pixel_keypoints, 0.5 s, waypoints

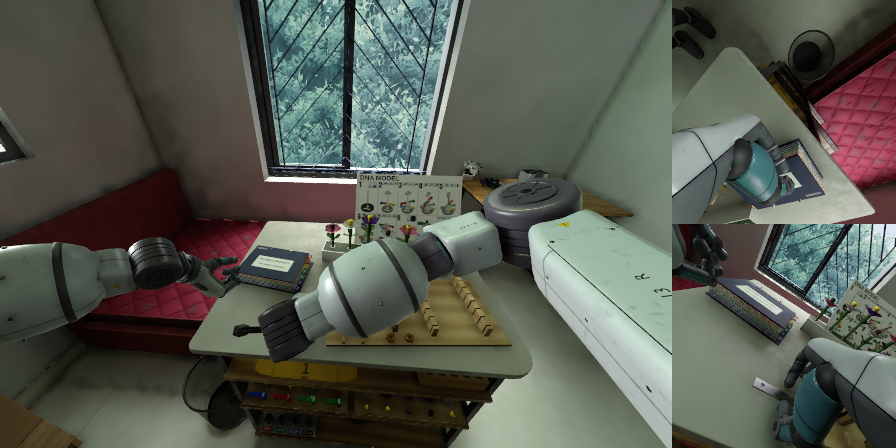R -89 293 621, 0 80 59, 16 -59 79, 12, tips 25 35 133, 26 82 135, 8 54 93. L -320 131 706, 24 -28 93, -19 -95 -24, 0, tips 21 -43 153, 24 -73 155, 9 -54 93. Base. Head 0 32. Camera 577, 0 -85 -53

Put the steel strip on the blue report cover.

R463618503467662509469650496t500505500i501490500m500500499 L368591501397556501399565501t499500500i500500500m500500500 B499500500 E500501
